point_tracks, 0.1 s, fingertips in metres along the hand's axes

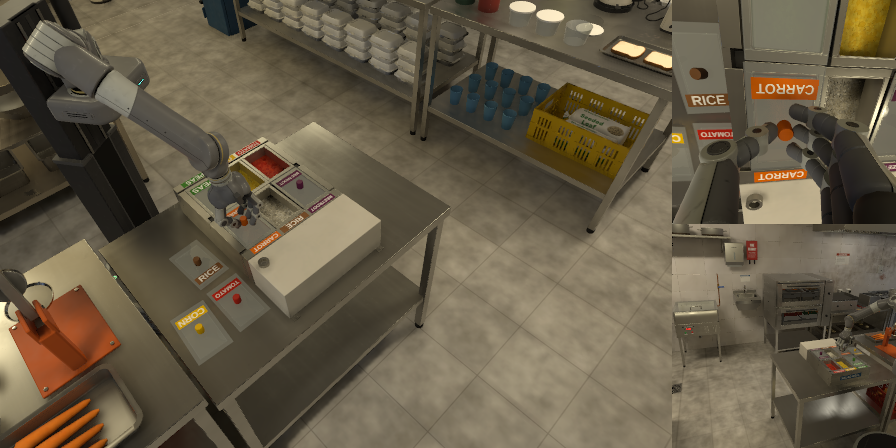R -277 -18 1343, 14 58 81, 72 -62 32, 18, tips 0 -20 176, 30 15 177, 0 22 179, -30 15 177. Base. Camera 1929, -5 -66 -75
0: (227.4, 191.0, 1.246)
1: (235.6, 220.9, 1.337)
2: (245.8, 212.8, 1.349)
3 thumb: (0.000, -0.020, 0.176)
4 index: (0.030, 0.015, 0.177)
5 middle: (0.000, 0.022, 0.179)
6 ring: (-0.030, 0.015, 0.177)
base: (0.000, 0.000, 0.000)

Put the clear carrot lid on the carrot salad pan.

0: (227.5, 191.2, 1.249)
1: (235.2, 221.5, 1.338)
2: (246.4, 212.7, 1.352)
3 thumb: (0.000, -0.023, 0.175)
4 index: (0.030, 0.018, 0.177)
5 middle: (0.000, 0.024, 0.179)
6 ring: (-0.030, 0.019, 0.177)
